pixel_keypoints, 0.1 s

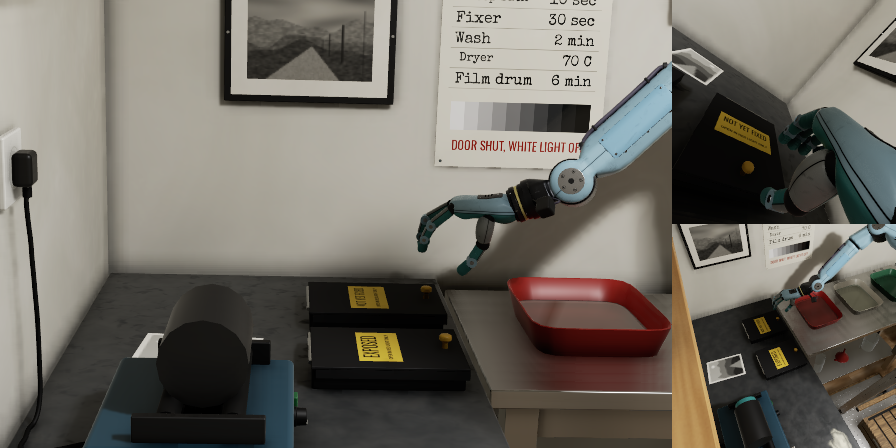R 176 51 1827, -49 83 27, -86 -51 3, 57, tips 15 11 124, 21 83 126, 4 83 125, -12 83 122, -28 86 110. Camera 1445, 3 -97 -23

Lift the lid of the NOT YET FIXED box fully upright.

R639485498619592498582558498t500500500i500500500m500500500r500500500l500500500
